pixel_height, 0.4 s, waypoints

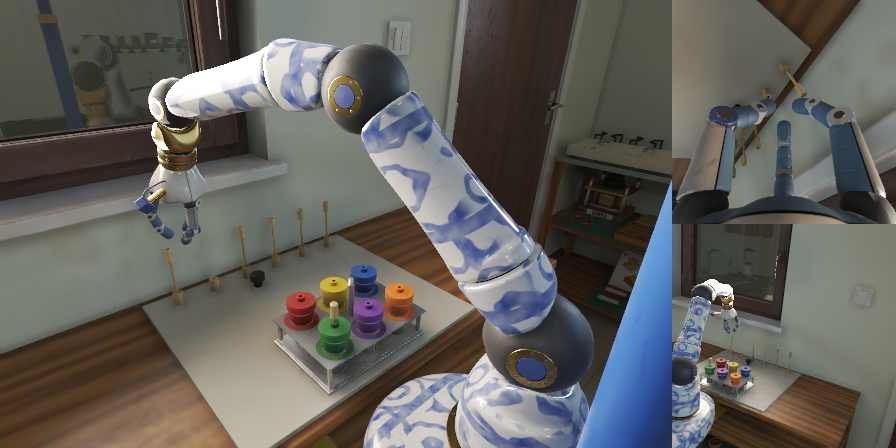R -293 335 696, -19 96 21, -67 -29 68, 23, tips 0 -20 146, 17 10 147, -17 10 147. Base. Camera 522, 0 42 91, 100 0 0

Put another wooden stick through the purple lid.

R167235169502505502500t500500500i500500500m500500500
